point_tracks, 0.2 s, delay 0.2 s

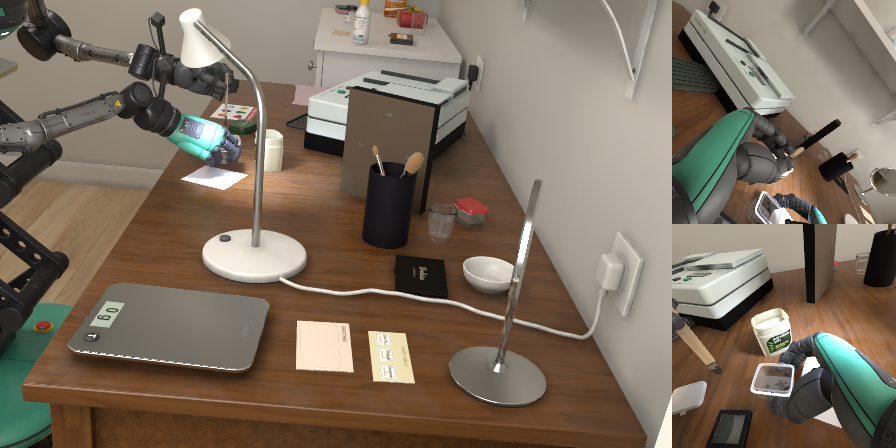R -234 -144 1507, 17 38 91, 95 18 -25, 32, tips 15 21 124, 24 67 125, 7 68 125, -10 43 56, -22 42 51. L -228 -286 1530, 52 48 -71, -84 15 -52, 0, tips 14 -41 124, 23 -53 125, 5 -54 125, -11 -43 56, -22 -42 51. Base. Camera 529, 9 -91 -41
0: (199.7, 121.8, 1.398)
1: (207.8, 149.7, 1.513)
2: (231.2, 153.8, 1.500)
3: (0.015, 0.021, 0.124)
4: (0.024, 0.067, 0.125)
5: (0.007, 0.068, 0.125)
6: (-0.010, 0.043, 0.056)
7: (-0.022, 0.042, 0.051)
10: (201.5, 64.6, 1.615)
11: (219.7, 84.2, 1.525)
12: (228.6, 83.7, 1.535)
13: (0.014, -0.041, 0.124)
14: (0.023, -0.053, 0.125)
15: (0.005, -0.054, 0.125)
16: (-0.011, -0.043, 0.056)
17: (-0.022, -0.042, 0.051)
base: (0.000, 0.000, 0.000)

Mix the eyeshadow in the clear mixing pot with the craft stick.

0: (199.9, 126.1, 1.401)
1: (210.9, 154.4, 1.515)
2: (227.7, 157.5, 1.505)
3: (0.016, 0.042, 0.119)
4: (0.023, 0.058, 0.123)
5: (0.006, 0.059, 0.121)
6: (-0.010, 0.042, 0.056)
7: (-0.021, 0.042, 0.051)
10: (197.5, 71.8, 1.561)
11: (216.0, 93.1, 1.472)
12: (225.3, 92.6, 1.482)
13: (0.014, -0.057, 0.118)
14: (0.022, -0.046, 0.122)
15: (0.006, -0.046, 0.121)
